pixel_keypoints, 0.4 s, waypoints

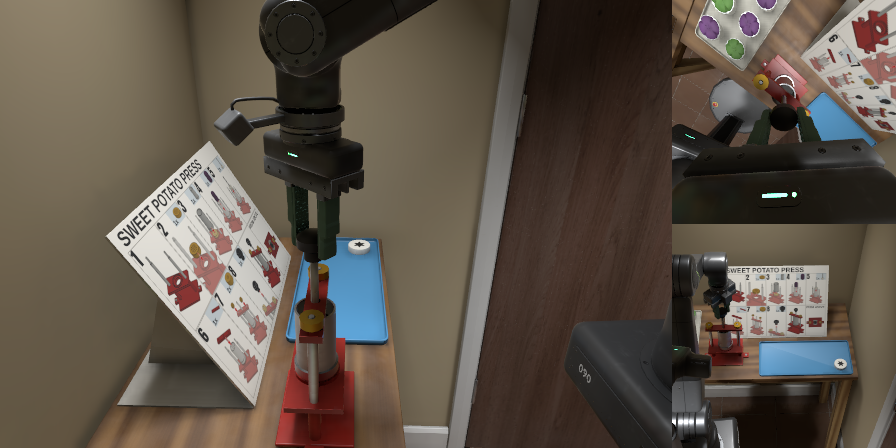R -26 19 522, 0 91 42, -69 -31 66, 36. Base. Camera 498, 0 -91 -43

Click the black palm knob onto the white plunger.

R474380506490542512464522499 B500500500
